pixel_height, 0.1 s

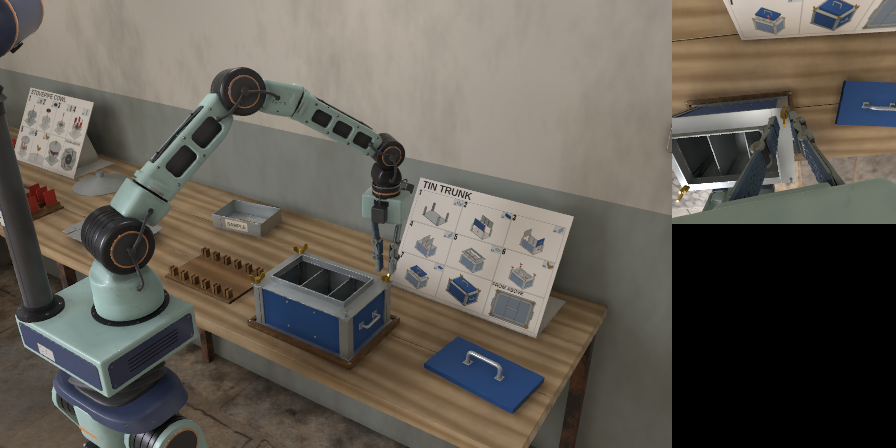R 98 794 1352, 0 100 -1, 90 -1 -43, 20. Base. Camera 972, -1 45 89, 100 3 0

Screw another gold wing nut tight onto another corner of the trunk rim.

R385262178499449500500 B500500500
